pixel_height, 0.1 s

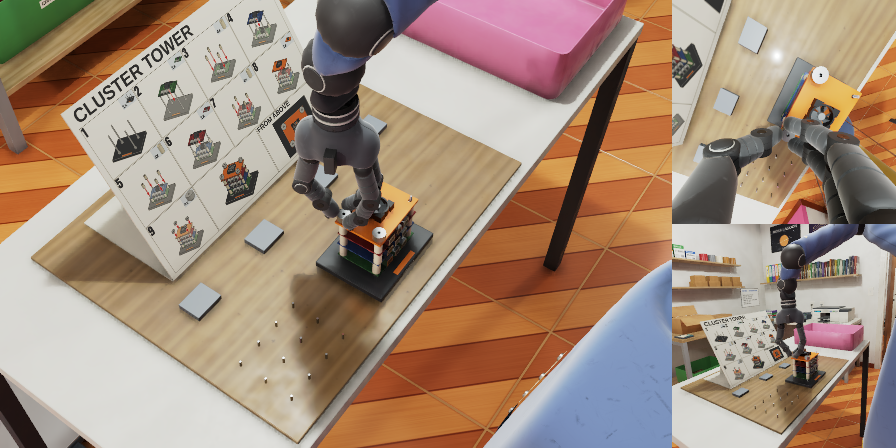R 6 952 787, 3 100 -1, 98 -3 -21, 3, tips 0 -13 177, 15 9 178, -15 16 181. Camera 1088, 0 78 62, 100 0 0

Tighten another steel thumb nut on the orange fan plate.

R339207136500501500497t500502499i500501500m500497499
